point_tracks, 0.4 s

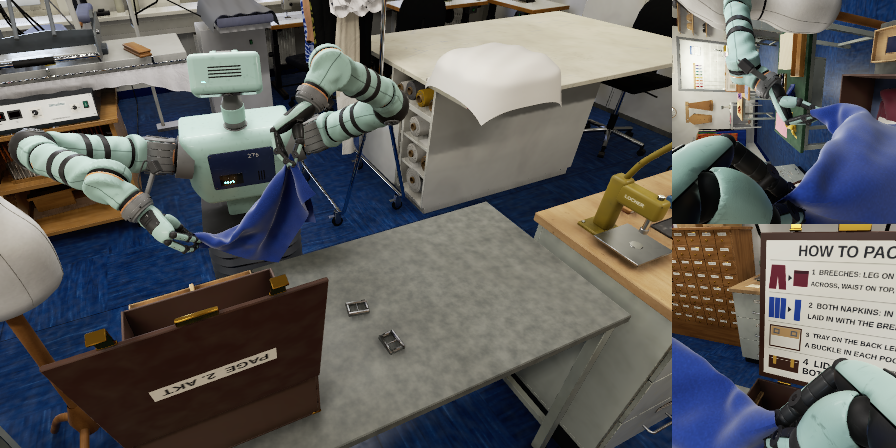R -290 36 890, 61 37 70, 39 63 -67, 0, tips 11 38 104, 18 40 105, 2 41 106. L -86 -120 839, 13 99 1, 98 -13 15, 0, tips 13 -38 103, 18 -43 106, 4 -38 104. Base. Camera 935, -2 -80 -61
0: (141.6, 218.7, 0.806)
1: (194.4, 237.1, 0.897)
2: (196.0, 243.4, 0.883)
3: (0.011, 0.038, 0.104)
4: (0.018, 0.040, 0.105)
5: (0.002, 0.041, 0.106)
10: (282.8, 101.0, 0.838)
11: (295.9, 161.3, 0.840)
12: (285.8, 162.5, 0.837)
13: (0.013, -0.038, 0.103)
14: (0.018, -0.043, 0.106)
15: (0.004, -0.038, 0.104)
base: (0.000, 0.000, 0.000)

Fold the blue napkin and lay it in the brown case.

0: (137.9, 198.6, 0.780)
1: (182.6, 230.8, 0.872)
2: (184.4, 236.6, 0.858)
3: (0.018, 0.074, 0.081)
4: (0.014, 0.015, 0.089)
5: (0.005, 0.026, 0.097)
10: (286.7, 115.2, 0.850)
11: (301.0, 174.7, 0.862)
12: (291.2, 176.1, 0.858)
13: (0.018, -0.071, 0.082)
14: (0.015, -0.017, 0.090)
15: (0.004, -0.030, 0.098)
